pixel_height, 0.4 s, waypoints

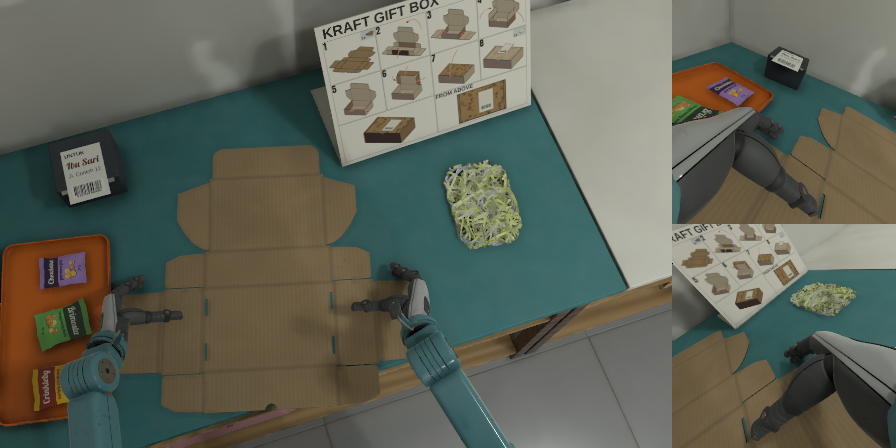R 77 1295 406, -72 57 40, 63 31 71, 96, tips 15 -12 123, 21 106 124, 4 106 125. L -324 1294 385, 67 57 47, 71 -30 -64, 96, tips 15 12 123, 21 -106 124, 4 -106 125. Base. Camera 1338, 0 93 38, 100 0 0

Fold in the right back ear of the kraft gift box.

R377295042500493500500t500500500 L161318041500493500500 B500500500
